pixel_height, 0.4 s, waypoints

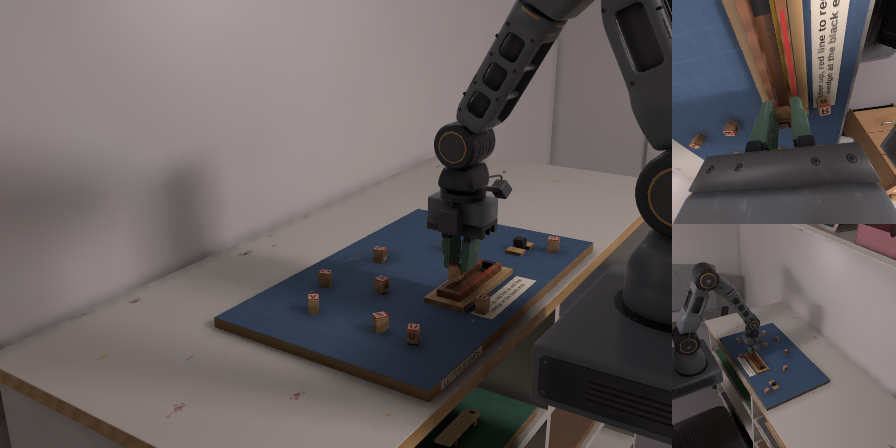R 185 464 1124, 0 100 0, 80 0 -59, 19. Base. Camera 546, -1 33 94, 100 3 0

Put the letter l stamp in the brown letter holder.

R459261079500499500481 B500500500
